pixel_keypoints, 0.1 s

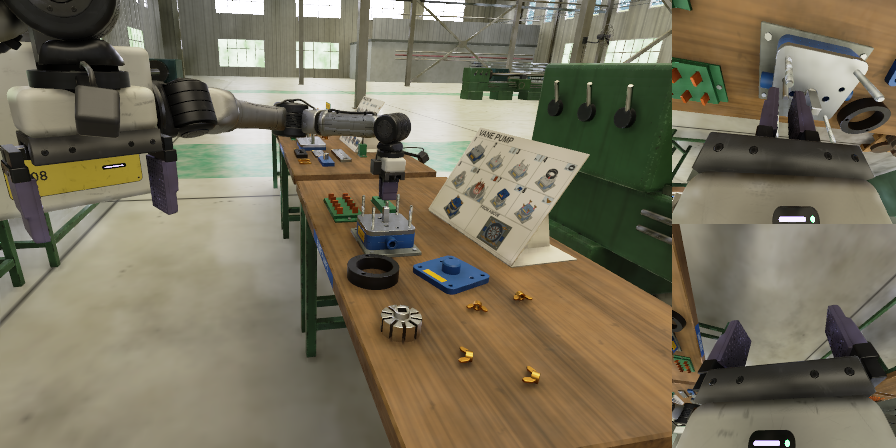R -206 -13 369, -2 93 36, -72 23 -66, 94. L 137 -79 1099, -3 93 36, 20 35 -91, 16. Camera 1256, 2 -93 -36

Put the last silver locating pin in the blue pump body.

R244262500333458500194499501 L553372514553442510548436516
